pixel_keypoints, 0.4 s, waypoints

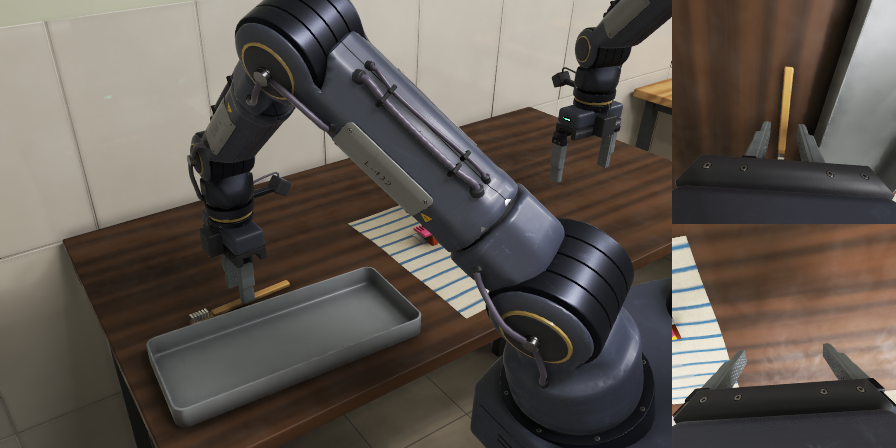R 455 -105 1175, 3 86 51, 88 -26 39, 110. L -147 95 964, 2 86 51, 56 41 -72, 37. Base. Camera 603, -3 -86 -51

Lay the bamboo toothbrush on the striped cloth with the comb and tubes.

R753323500716426500766403500 L397509512413620513397595509 B500500500
